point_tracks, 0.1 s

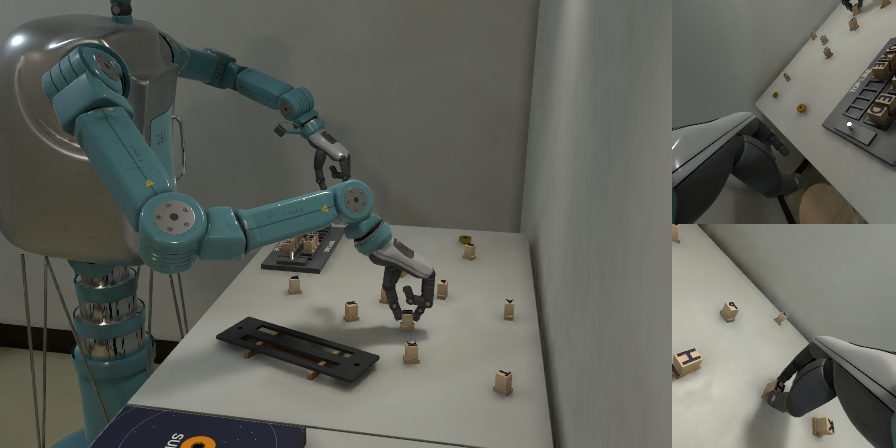R 123 150 1212, 0 95 32, 99 4 -12, 6, tips 15 30 124, 16 58 126, 7 44 72. L -7 -89 1757, 0 95 32, -91 -13 39, 19, tips 15 -23 124, 15 -71 126, 6 -43 74. Base. Camera 564, 0 -95 -32
0: (410.3, 245.2, 1.173)
1: (400.5, 311.7, 1.214)
2: (415.9, 312.5, 1.211)
3: (0.015, 0.030, 0.124)
4: (0.016, 0.058, 0.126)
5: (0.007, 0.044, 0.072)
10: (331.9, 137.8, 1.719)
11: (324.7, 185.5, 1.765)
12: (339.4, 187.2, 1.750)
13: (0.015, -0.023, 0.124)
14: (0.015, -0.071, 0.126)
15: (0.006, -0.043, 0.074)
base: (0.000, 0.000, 0.000)

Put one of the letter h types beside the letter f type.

0: (408.5, 231.3, 1.172)
1: (400.2, 298.3, 1.212)
2: (412.2, 298.9, 1.210)
3: (0.016, 0.045, 0.120)
4: (0.018, 0.045, 0.121)
5: (0.007, 0.044, 0.069)
10: (331.8, 137.7, 1.719)
11: (324.7, 185.4, 1.765)
12: (339.4, 187.2, 1.750)
13: (0.015, -0.022, 0.124)
14: (0.015, -0.070, 0.126)
